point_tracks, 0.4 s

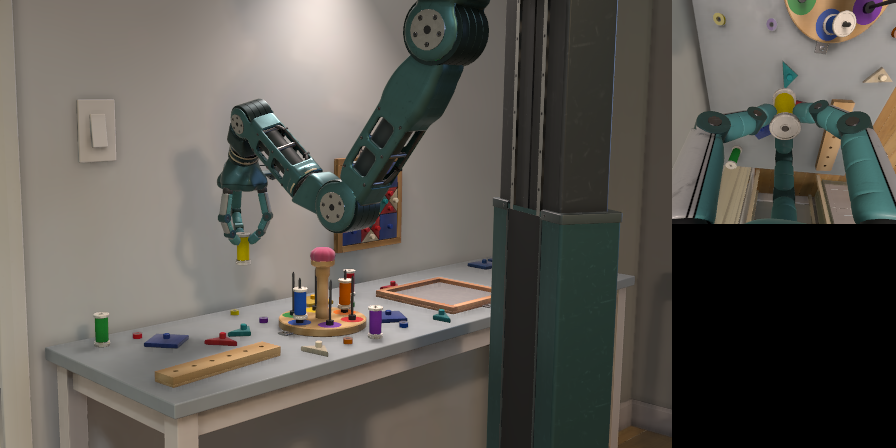R -183 24 1775, -1 99 15, 37 14 -92, 19, tips 0 -17 152, 16 9 152, -15 9 152. Base. Camera 481, 1 -99 -15
0: (241.3, 174.4, 1.757)
1: (238.9, 233.8, 1.793)
2: (244.3, 236.9, 1.758)
3: (0.000, -0.017, 0.152)
4: (0.016, 0.009, 0.152)
5: (-0.015, 0.009, 0.152)
base: (0.000, 0.000, 0.000)

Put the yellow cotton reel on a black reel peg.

0: (281.3, 161.5, 1.818)
1: (281.1, 219.7, 1.848)
2: (282.0, 221.4, 1.824)
3: (0.000, -0.009, 0.148)
4: (0.006, 0.004, 0.146)
5: (-0.004, 0.002, 0.146)
